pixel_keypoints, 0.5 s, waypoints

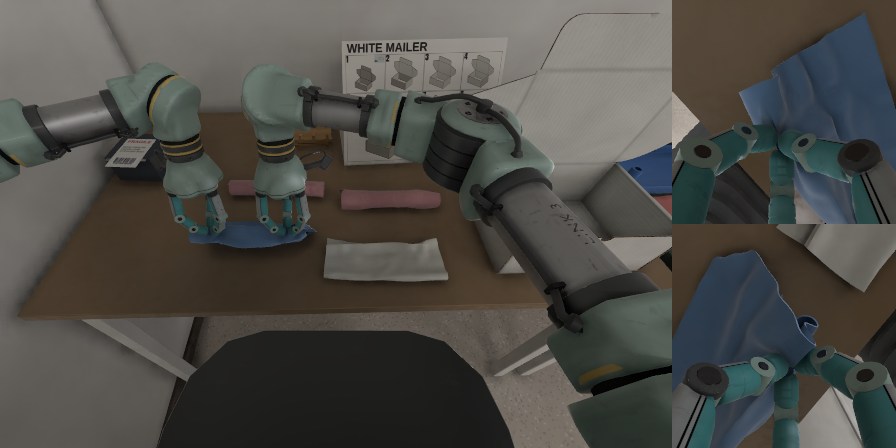R -96 4 576, 0 78 63, 0 63 -78, 5, tips 0 -5 145, 11 8 147, -10 8 147. L -246 3 575, 0 78 63, 0 -63 78, 4, tips 0 5 145, 10 -8 147, -10 -8 147. Base. Head 0 50. Camera 533, 0 -64 -77

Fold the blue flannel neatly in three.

R443425493450502489450511497t500505498i499497499m500498499 L354424492375502488372511496t500497498i500503500m501502499 B499500500
